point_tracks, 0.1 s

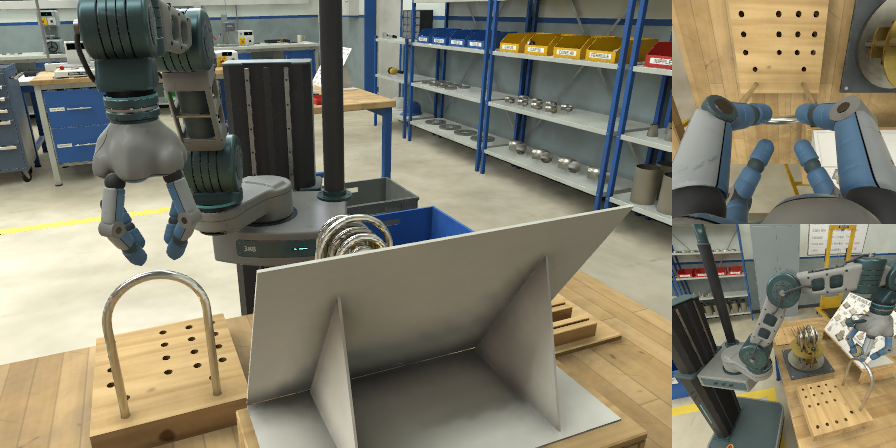R -232 23 693, 2 92 38, 91 14 -39, 42, tips 0 -31 157, 30 0 158, 0 30 157, -30 0 158. Base. Camera 561, -2 -93 -37
0: (139.0, 150.1, 0.647)
1: (135.4, 237.6, 0.705)
2: (173.1, 245.1, 0.681)
3: (0.000, -0.031, 0.157)
4: (0.030, 0.000, 0.158)
5: (0.000, 0.030, 0.157)
6: (-0.030, 0.000, 0.158)
base: (0.000, 0.000, 0.000)

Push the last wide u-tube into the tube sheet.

0: (130.9, 153.0, 0.640)
1: (127.8, 241.4, 0.698)
2: (165.2, 249.0, 0.674)
4: (0.030, 0.000, 0.157)
